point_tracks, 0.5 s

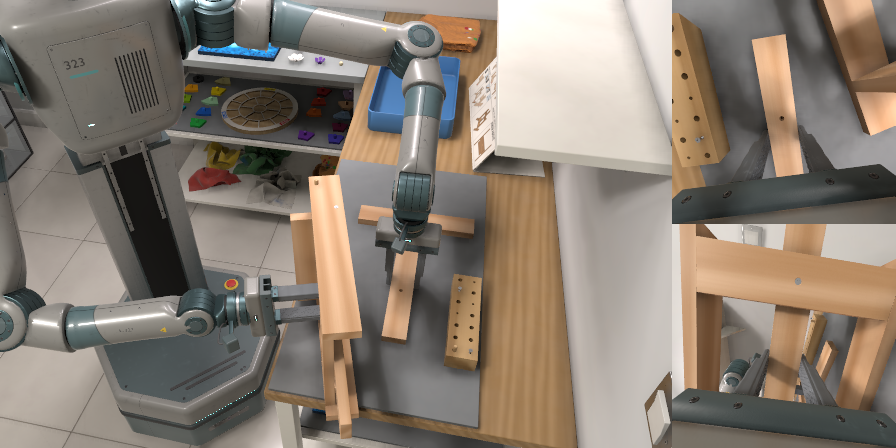R 1 144 1085, 99 -8 7, 1 71 71, 50. L 149 123 1277, 1 71 71, -98 -14 15, 49. Base. Camera 1818, -1 -71 -71
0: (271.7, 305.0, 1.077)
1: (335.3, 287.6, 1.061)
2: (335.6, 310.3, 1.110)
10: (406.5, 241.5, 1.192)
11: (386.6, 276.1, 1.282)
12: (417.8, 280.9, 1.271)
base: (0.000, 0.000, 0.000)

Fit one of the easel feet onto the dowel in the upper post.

0: (271.4, 304.4, 1.076)
1: (335.0, 288.6, 1.063)
2: (335.4, 308.1, 1.105)
10: (406.5, 217.6, 1.144)
11: (388.4, 257.1, 1.231)
12: (416.2, 257.3, 1.229)
